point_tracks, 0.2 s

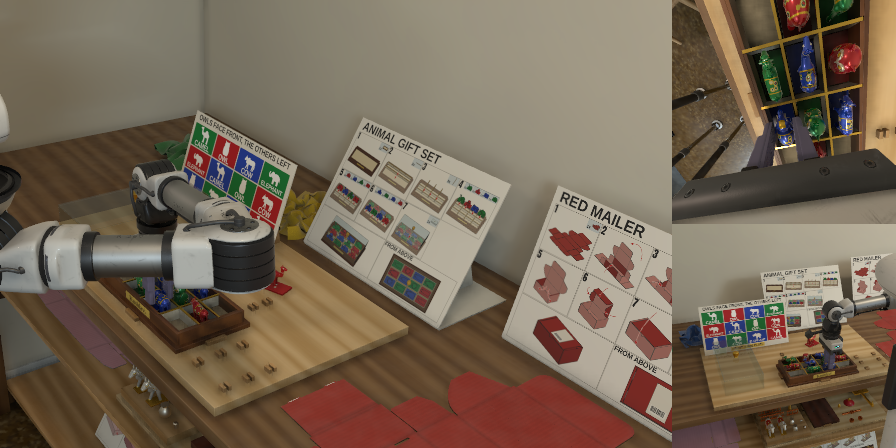R -319 126 1611, -6 89 44, 78 -23 58, 25. Base. Camera 913, 5 -89 -44
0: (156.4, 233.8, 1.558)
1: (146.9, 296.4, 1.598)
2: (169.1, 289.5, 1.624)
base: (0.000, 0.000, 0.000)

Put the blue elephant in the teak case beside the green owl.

0: (156.3, 234.9, 1.559)
1: (152.7, 295.6, 1.606)
2: (163.3, 292.3, 1.618)
